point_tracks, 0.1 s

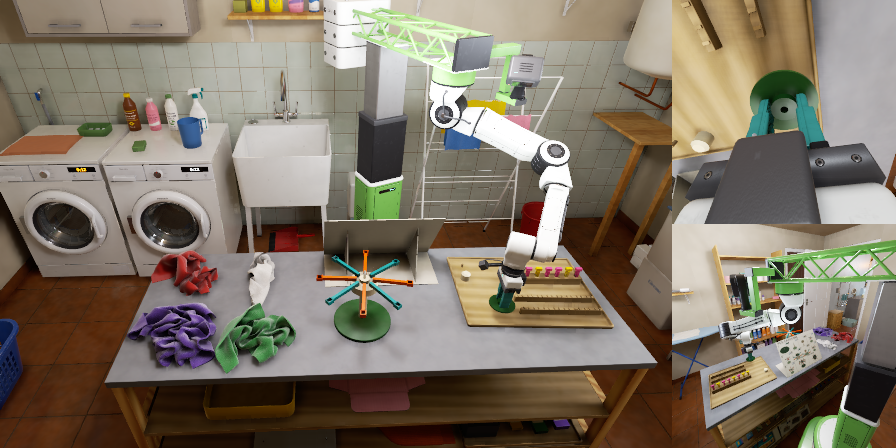R 552 252 1419, -1 83 56, -7 56 -83, 31. Base. Camera 1074, 0 -83 -56
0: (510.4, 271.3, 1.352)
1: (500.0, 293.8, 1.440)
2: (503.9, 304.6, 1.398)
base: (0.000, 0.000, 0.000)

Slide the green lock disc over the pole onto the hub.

0: (500.7, 265.0, 1.334)
1: (491.1, 289.3, 1.418)
2: (493.9, 297.6, 1.386)
